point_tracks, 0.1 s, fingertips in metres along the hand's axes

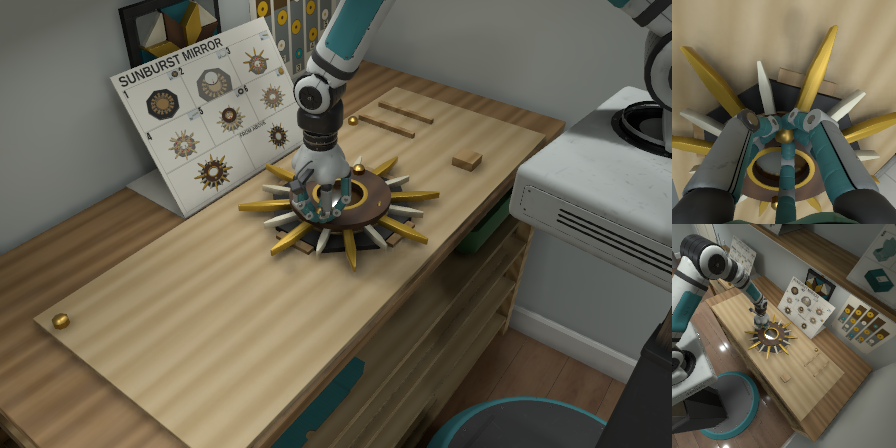R -29 -23 1125, -1 78 62, -24 -60 76, 19, tips 0 -15 145, 12 -9 145, 14 10 145, -7 19 145, -10 -12 144. Base. Camera 743, 1 -78 -62
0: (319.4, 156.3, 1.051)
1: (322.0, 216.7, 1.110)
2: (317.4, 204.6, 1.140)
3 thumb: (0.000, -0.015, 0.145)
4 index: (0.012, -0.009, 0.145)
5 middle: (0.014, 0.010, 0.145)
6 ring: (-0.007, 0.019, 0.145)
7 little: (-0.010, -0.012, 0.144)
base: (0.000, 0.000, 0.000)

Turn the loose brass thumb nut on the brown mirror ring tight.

0: (318.9, 155.8, 1.053)
1: (319.6, 213.5, 1.119)
2: (319.1, 206.5, 1.136)
3 thumb: (0.001, 0.004, 0.133)
4 index: (-0.007, 0.013, 0.126)
5 middle: (-0.016, -0.006, 0.124)
6 ring: (0.001, -0.012, 0.125)
7 little: (0.014, 0.003, 0.125)
